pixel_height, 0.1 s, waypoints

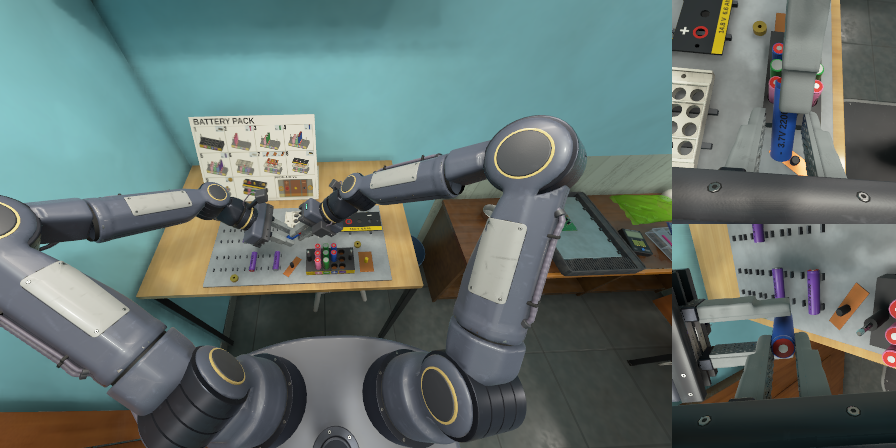R -104 576 381, -70 71 -3, 71 70 3, 17. L -129 595 385, 71 71 3, 4 0 -100, 29. Base. Camera 742, 0 81 59, 100 0 0

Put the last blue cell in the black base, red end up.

R298233166501499498483 L287235151500500500500 B500500500
